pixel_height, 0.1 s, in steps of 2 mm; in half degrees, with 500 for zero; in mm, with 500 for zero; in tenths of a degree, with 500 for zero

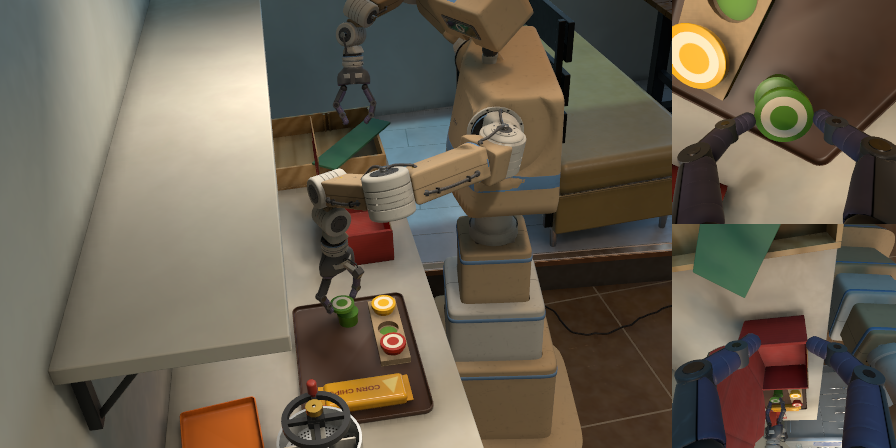R -38 1009 1979, -2 94 -35, 100 0 -6, 42, tips 0 -30 146, 0 29 146. L -97 1161 1373, 0 100 1, -75 0 -66, 53, tips 0 35 146, 0 -34 147. Base. Camera 2049, -5 57 82, 100 9 0

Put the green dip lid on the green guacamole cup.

R355118520500500500501t500500501i500500500 L345302440500500500485t500498499i500505499 B500500500
